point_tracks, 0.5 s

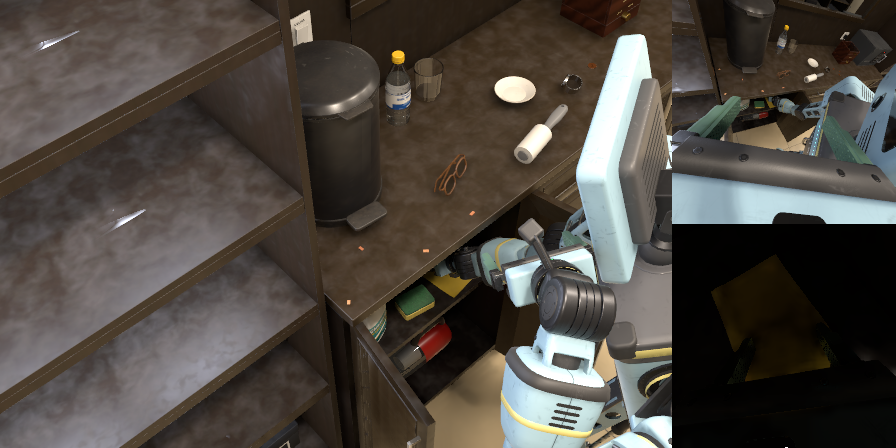R 293 99 2251, -27 -2 96, 89 -38 24, 82. L 279 39 1143, -5 -30 95, 96 -27 -3, 110. Camera 1812, -6 -65 -76
0: (454.8, 260.4, 2.136)
1: (421.9, 264.4, 2.239)
2: (452.6, 250.7, 2.264)
10: (553.0, 280.6, 1.028)
11: (570.7, 238.0, 1.140)
12: (483.8, 261.7, 1.145)

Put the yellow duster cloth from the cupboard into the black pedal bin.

0: (456.0, 262.4, 2.135)
1: (426.7, 265.2, 2.241)
2: (450.8, 254.2, 2.260)
10: (551.9, 279.1, 1.029)
11: (569.6, 236.8, 1.142)
12: (482.8, 260.5, 1.146)
